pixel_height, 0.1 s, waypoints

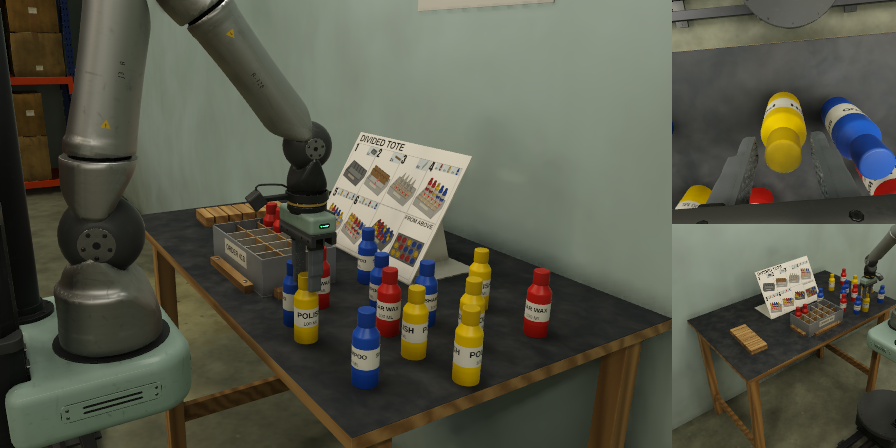R -44 371 929, 0 100 0, -52 0 85, 42. Base. Camera 482, 0 28 96, 100 -1 0

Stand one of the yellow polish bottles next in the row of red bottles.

R305278111500500500458 B500500500
